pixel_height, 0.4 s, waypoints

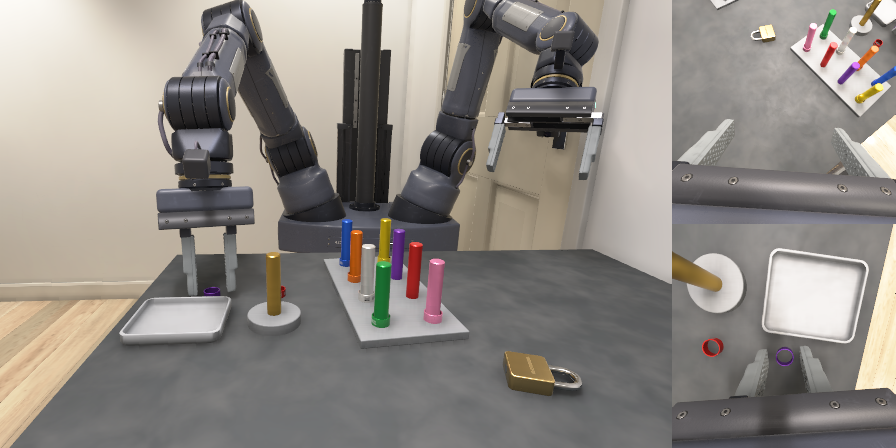R -154 207 463, 6 98 -20, -95 0 -32, 35. L 289 60 567, -33 82 -48, -82 0 57, 110. Camera 226, 1 26 97, 100 -2 0

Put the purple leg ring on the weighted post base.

R211284017500500500478 L535165166
